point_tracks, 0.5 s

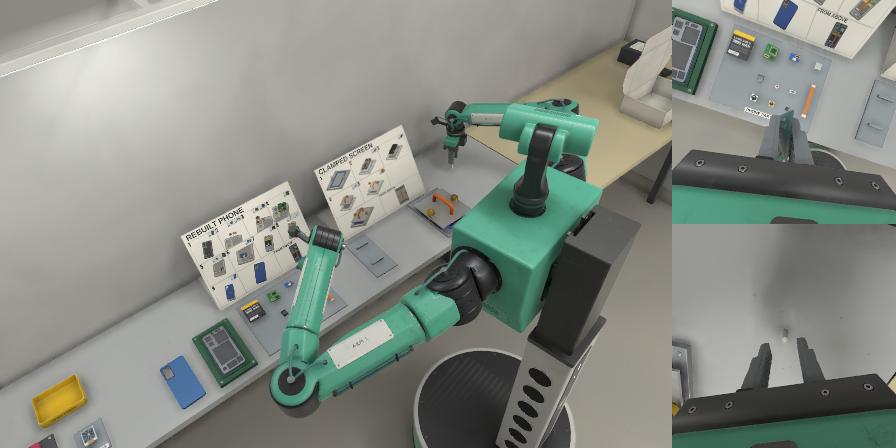R 468 -264 2037, 10 70 70, 50 -65 58, 32. L -69 137 1455, -21 45 87, 71 -55 45, 11. Base. Camera 1357, -9 -70 -71
0: (453.9, 132.0, 1.953)
1: (449.7, 160.6, 2.022)
2: (454.4, 153.2, 2.052)
10: (318.4, 254.2, 1.351)
11: (314.9, 267.7, 1.462)
12: (306.9, 274.1, 1.448)
base: (0.000, 0.000, 0.000)

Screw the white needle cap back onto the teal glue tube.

0: (452.8, 139.1, 1.980)
1: (448.7, 167.1, 2.049)
2: (453.3, 159.7, 2.079)
10: (318.3, 254.1, 1.351)
11: (314.7, 267.7, 1.462)
12: (307.1, 273.8, 1.449)
